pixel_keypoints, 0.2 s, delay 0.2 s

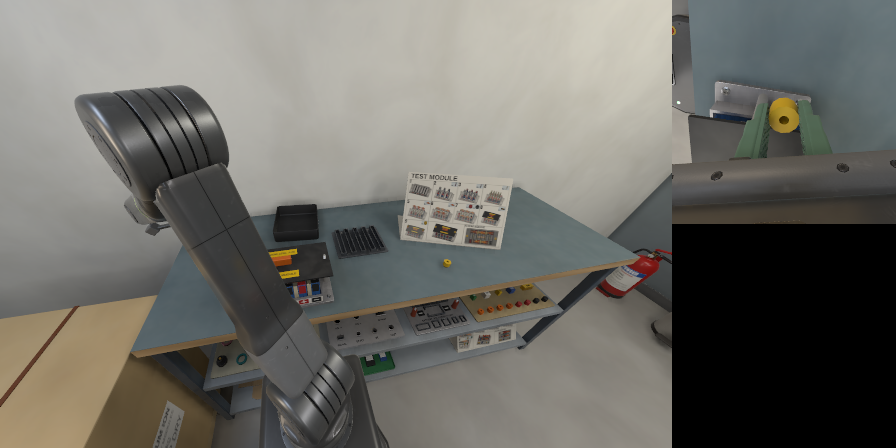R -391 106 690, -1 78 62, -45 -56 70, 25. Base. Head -11 38. Camera 684, 0 -79 -62

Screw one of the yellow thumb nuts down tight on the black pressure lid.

R374497451390550463386540448 B500500500
